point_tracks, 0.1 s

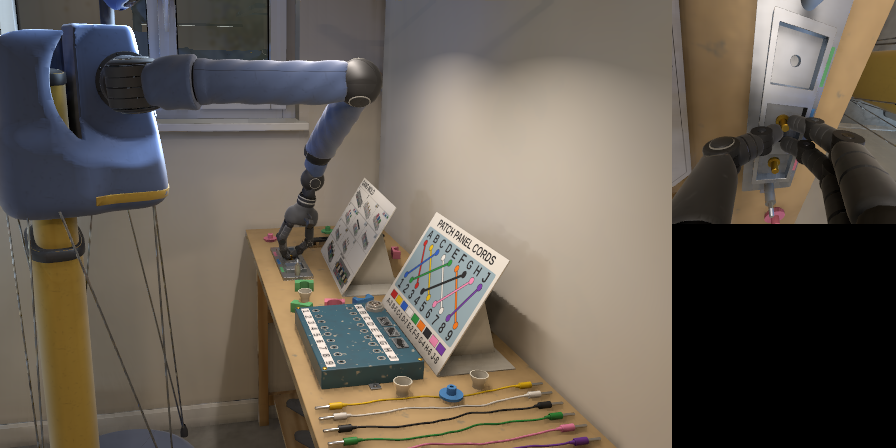R -150 95 2122, -29 90 34, -90 -14 -40, 0, tips 0 -13 176, 15 14 178, -15 6 176. Base. Camera 1566, 2 -96 -27
0: (299.6, 219.1, 2.081)
1: (292.8, 251.9, 2.126)
2: (287.2, 251.2, 2.118)
3: (0.000, -0.013, 0.176)
4: (0.015, 0.014, 0.178)
5: (-0.015, 0.006, 0.176)
base: (0.000, 0.000, 0.000)

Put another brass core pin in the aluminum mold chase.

0: (299.7, 219.1, 2.081)
1: (293.3, 252.0, 2.126)
2: (286.8, 251.1, 2.117)
3: (0.000, -0.015, 0.176)
4: (0.015, 0.016, 0.178)
5: (-0.015, 0.009, 0.176)
